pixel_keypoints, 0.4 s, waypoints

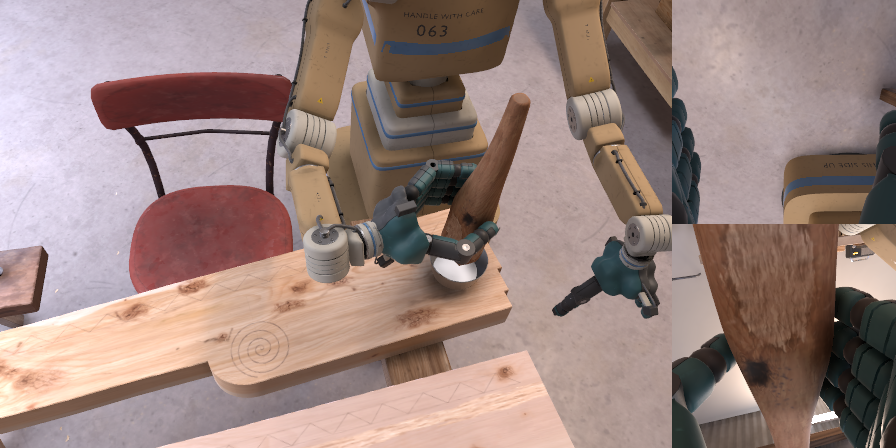R 231 -28 1050, 92 -28 25, -37 -82 44, 68, tips 0 -50 180, 43 44 184, 14 44 184, -14 44 184, -43 44 184. L 602 174 1384, -1 59 81, -98 15 -12, 156, tips 0 97 180, 43 -93 183, 14 -93 183, -14 -93 183, -43 -93 183. Camera 1699, 1 -59 -81

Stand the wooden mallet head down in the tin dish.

R570509506642505509622454503t500521497i500491499m500490499r500490499l500491499 L783572500727623500799604500
